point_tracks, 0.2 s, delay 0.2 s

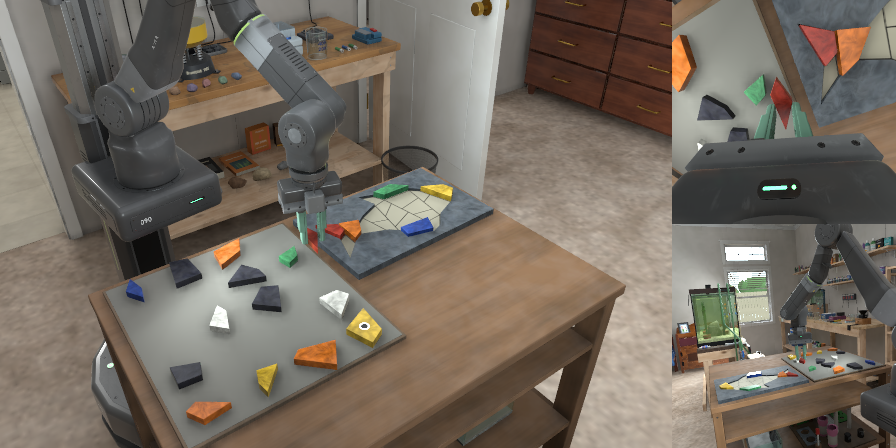R -45 21 1124, 3 83 56, 96 -18 22, 23. Base. Camera 719, -3 -83 -56
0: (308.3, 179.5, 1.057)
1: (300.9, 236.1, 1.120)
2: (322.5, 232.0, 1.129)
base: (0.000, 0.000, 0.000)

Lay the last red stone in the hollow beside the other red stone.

0: (346.3, 177.6, 1.094)
1: (342.3, 230.5, 1.162)
2: (352.4, 230.0, 1.162)
